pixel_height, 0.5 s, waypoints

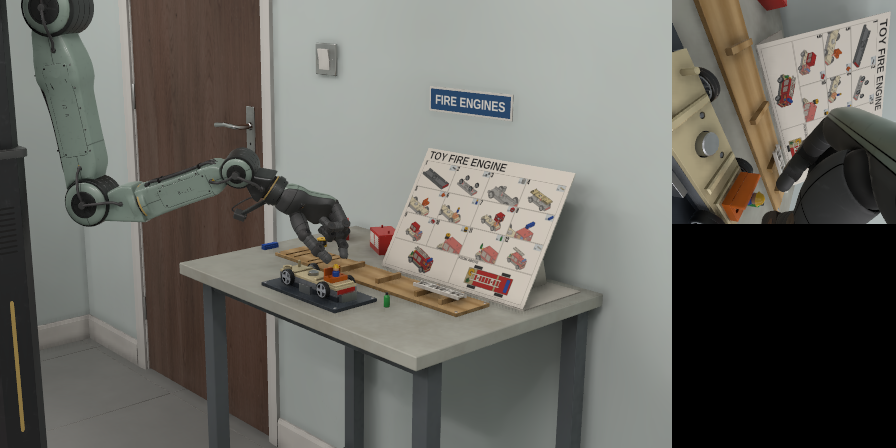R -6 546 1960, 46 72 -52, 77 -3 64, 12, tips 20 34 149, 21 78 150, 8 52 89, -13 48 79. Base. Camera 648, 0 24 97, 100 0 0

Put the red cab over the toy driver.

R333245118500500500500t500499500i500500500m500500500r500500500
